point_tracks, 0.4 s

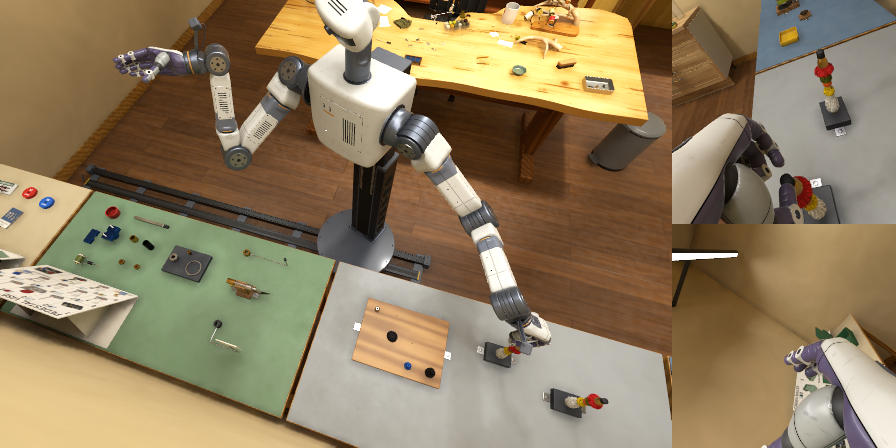R -540 -408 889, -59 65 -47, -80 -52 29, 96, tips 15 -12 123, 21 106 124, 4 106 125, -13 107 122, -28 104 102. L 530 343 948, 1 69 73, -100 -4 5, 9, tips 18 -30 106, 17 -65 108, 7 -44 74, -10 -40 64, -22 -39 59. Base. Camera 1186, -2 -49 -87
0: (168.9, 50.9, 0.946)
1: (145.4, 78.0, 0.872)
2: (118.0, 61.1, 0.906)
3: (0.015, -0.012, 0.123)
4: (0.021, 0.106, 0.124)
5: (0.004, 0.106, 0.125)
6: (-0.013, 0.107, 0.122)
7: (-0.028, 0.104, 0.102)
10: (540.9, 324.7, 0.861)
11: (517.1, 344.2, 0.949)
12: (527.7, 344.7, 0.947)
13: (0.018, -0.030, 0.106)
14: (0.017, -0.065, 0.108)
15: (0.007, -0.044, 0.074)
16: (-0.010, -0.040, 0.064)
17: (-0.022, -0.039, 0.059)
base: (0.000, 0.000, 0.000)

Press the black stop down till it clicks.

0: (168.9, 51.0, 0.946)
1: (145.5, 78.1, 0.873)
2: (118.1, 61.2, 0.906)
10: (538.0, 325.1, 0.874)
11: (514.7, 344.3, 0.962)
12: (525.3, 344.9, 0.961)
13: (0.017, -0.030, 0.106)
14: (0.018, -0.065, 0.108)
16: (-0.010, -0.040, 0.066)
17: (-0.021, -0.039, 0.060)
